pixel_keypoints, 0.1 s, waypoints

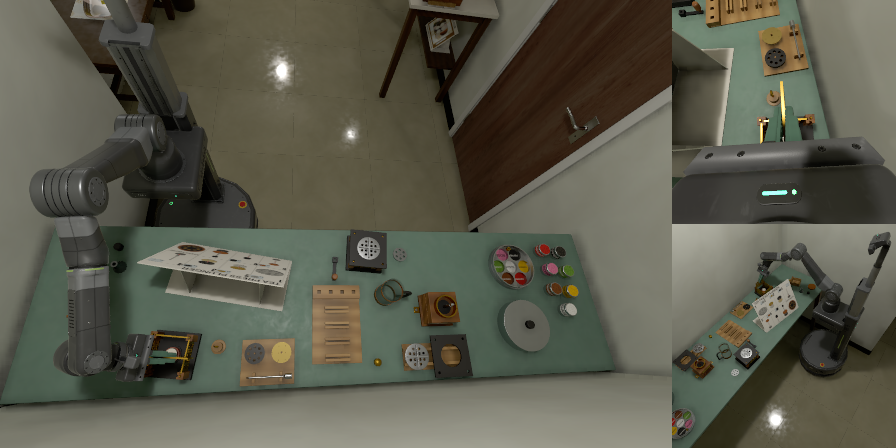R -471 380 888, 53 35 77, -6 92 -38, 4. Base. Camera 2003, 14 -37 -92

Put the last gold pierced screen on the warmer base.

R277719493323711494322720497 B500500500
